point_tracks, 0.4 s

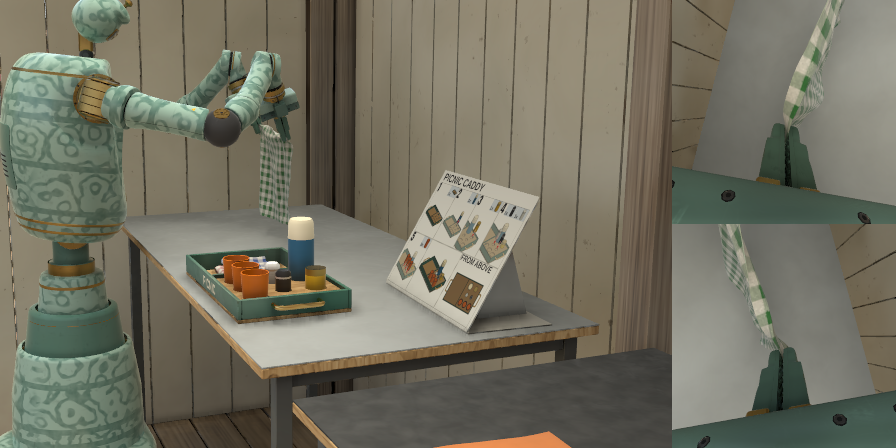R -140 -242 2577, 21 82 54, 90 -37 21, 2. L -230 -282 2793, 39 92 9, -84 40 -37, 2. Base. Camera 556, 0 -98 -19
0: (273.2, 95.9, 2.512)
1: (280.4, 136.2, 2.574)
2: (287.7, 133.3, 2.579)
10: (241.7, 90.7, 2.782)
11: (254.6, 129.4, 2.789)
12: (261.1, 126.8, 2.797)
base: (0.000, 0.000, 0.000)

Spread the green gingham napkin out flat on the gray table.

0: (273.1, 95.9, 2.512)
1: (280.7, 136.0, 2.575)
2: (287.4, 133.4, 2.579)
10: (241.7, 90.7, 2.782)
11: (254.9, 129.3, 2.789)
12: (260.8, 126.9, 2.797)
